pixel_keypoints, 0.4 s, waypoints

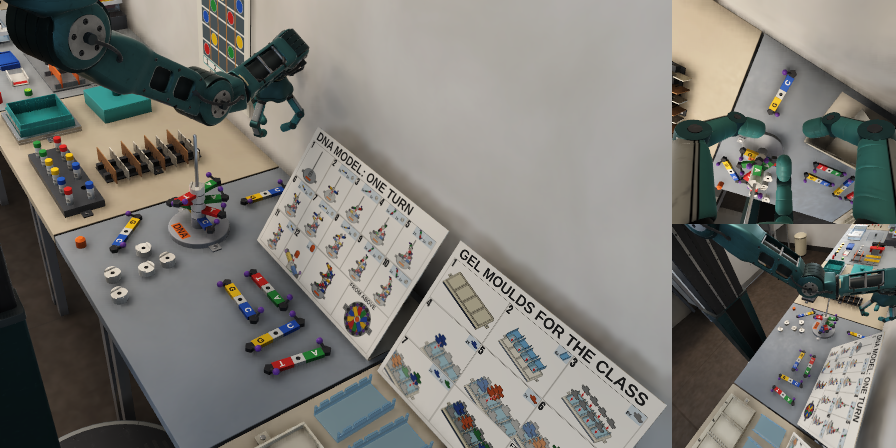R -155 -219 1607, -8 79 61, 56 54 -63, 46, tips 0 -32 136, 27 16 137, -27 16 136. Base. Camera 1016, 8 -79 -61

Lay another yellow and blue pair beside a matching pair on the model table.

R434351541425404540440426538t500500500i500500500m500500500 B500500500
